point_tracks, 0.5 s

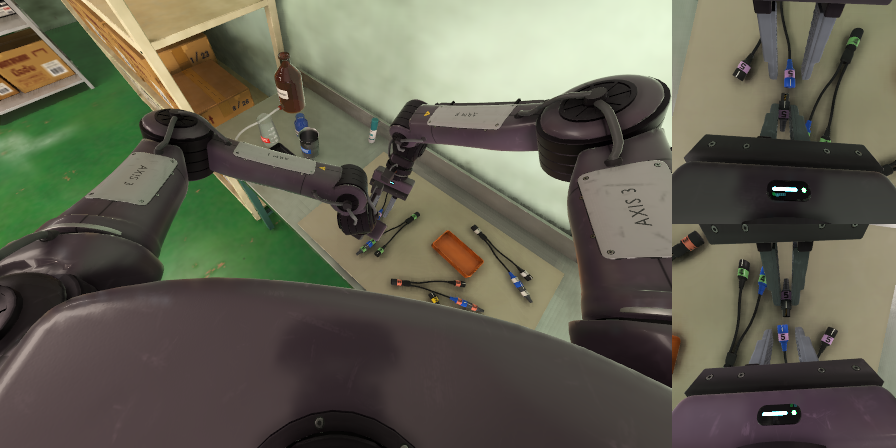R 134 -44 686, -23 75 62, -86 -46 23, 32. L 97 3 670, 26 7 96, 82 51 -26, 15. Base. Camera 631, 0 -45 -89
0: (394.5, 174.1, 0.612)
1: (386.6, 212.6, 0.680)
2: (371.2, 205.1, 0.692)
10: (361.6, 220.5, 0.555)
11: (372.3, 226.9, 0.666)
12: (362.4, 220.9, 0.675)
base: (0.000, 0.000, 0.000)

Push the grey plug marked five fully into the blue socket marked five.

0: (393.2, 178.9, 0.630)
1: (386.0, 215.9, 0.698)
2: (371.0, 208.7, 0.710)
10: (362.2, 221.7, 0.563)
11: (370.5, 226.5, 0.676)
12: (364.9, 223.1, 0.682)
